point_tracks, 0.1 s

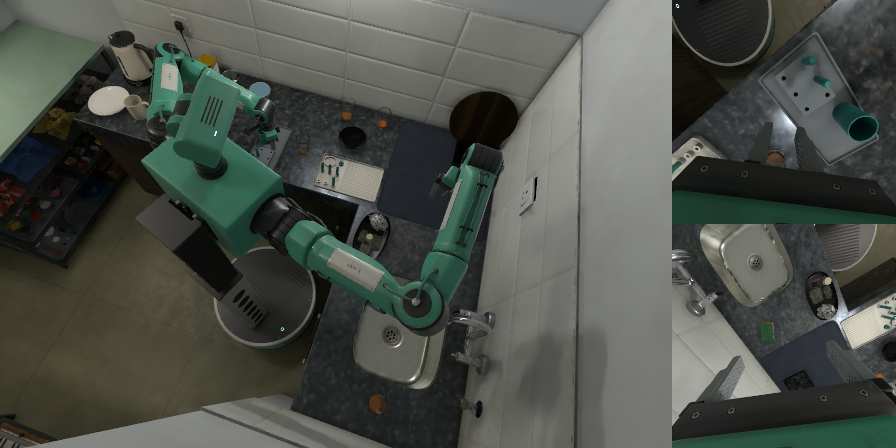R 332 -57 991, -4 42 90, -79 -57 23, 110. L -287 -355 1536, -2 43 90, -41 -83 38, 30. Base. Camera 2223, 4 -42 -91
0: (466.3, 180.9, 0.883)
1: (470.0, 216.0, 0.976)
2: (431.1, 190.8, 1.006)
10: (266.6, 125.0, 1.427)
11: (268.9, 139.3, 1.545)
12: (272.7, 147.6, 1.526)
base: (0.000, 0.000, 0.000)

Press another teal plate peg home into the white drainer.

0: (466.3, 180.9, 0.883)
1: (470.0, 216.0, 0.976)
2: (431.0, 190.8, 1.007)
10: (254.3, 122.5, 1.432)
11: (257.4, 136.9, 1.550)
12: (261.1, 145.2, 1.531)
